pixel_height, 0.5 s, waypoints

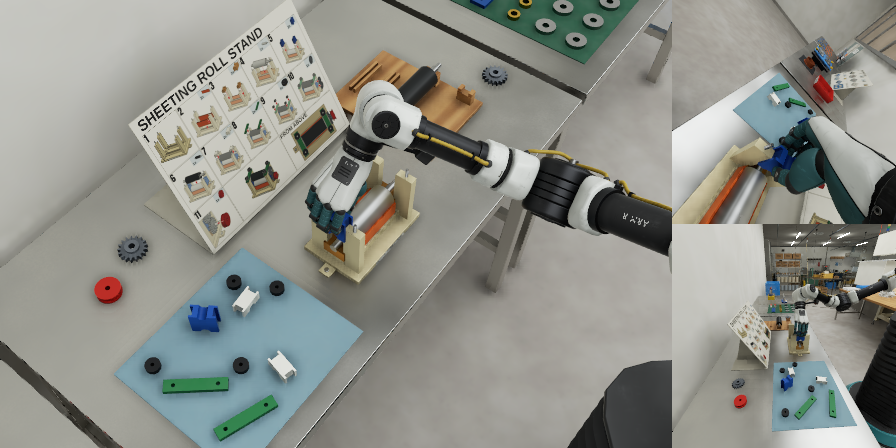R 5 1102 778, -10 99 5, -54 -1 -84, 19, tips 15 30 124, 21 65 125, 4 64 125, -13 63 122, -28 63 109. Base. Camera 1233, 0 82 57, 100 0 0

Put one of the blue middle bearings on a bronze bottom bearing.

R340231092500500500486t500502499i500499500m500500500l500500500 B500500500
